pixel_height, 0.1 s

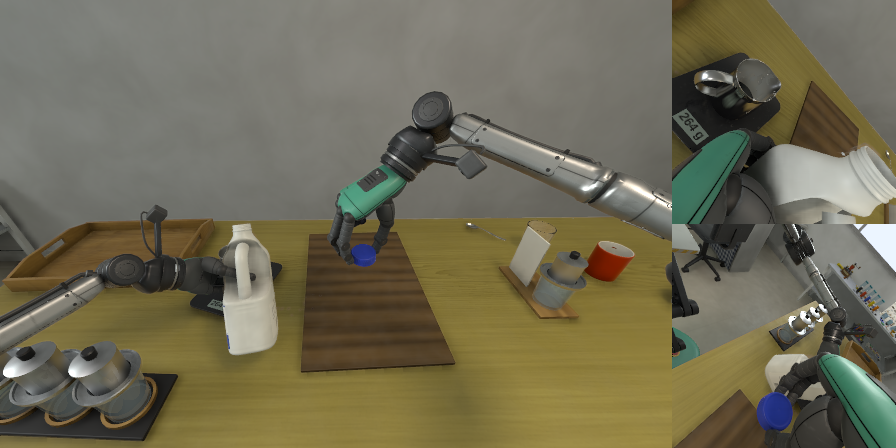R 43 265 341, 0 100 3, -94 1 -34, 32, tips 15 22 124, 24 71 126, 6 67 125, -10 43 56, -22 42 51. L -183 387 425, 96 25 13, 26 -62 -74, 61, tips 5 -6 123, 21 -80 126, 4 -83 126, -12 -88 121, -27 -90 108. Base. Head 0 24. Camera 703, 0 53 85, 100 0 0

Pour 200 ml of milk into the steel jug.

R361250438500500500485t503527491i498483495m500490497r500500500l500500500 L265267324509500503485t513457492i499525495m500518496r499505500l500507501 B500500500
